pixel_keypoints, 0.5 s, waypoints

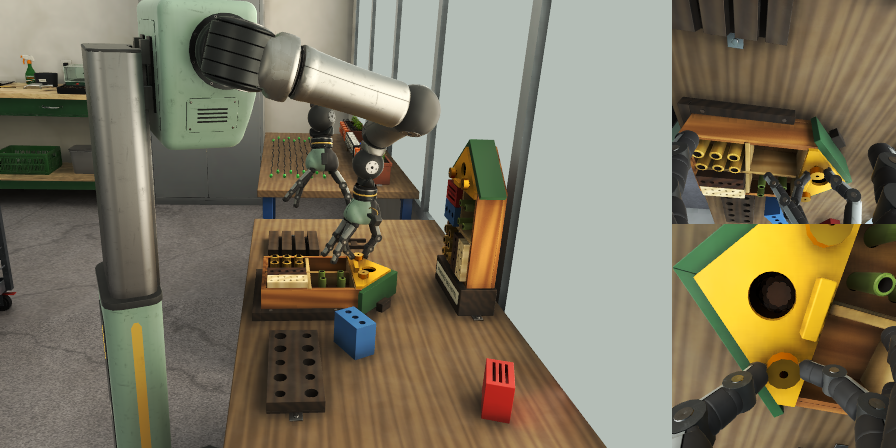R 58 74 1478, -9 95 31, -90 5 -42, 20, tips 0 -20 144, 23 79 145, 0 18 146, -23 85 142. L -37 -62 1604, 1 100 3, 99 -2 15, 126, tips 0 76 145, 23 -102 130, 0 -74 147, -23 -102 129. Base. Camera 659, 4 -94 -33

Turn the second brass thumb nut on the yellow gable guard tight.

R525477495525545489517539511t500507498i500499500m500490497r500504497 L485401500511465500460466500t500500500i500500500m500499499r500500500 B500500500
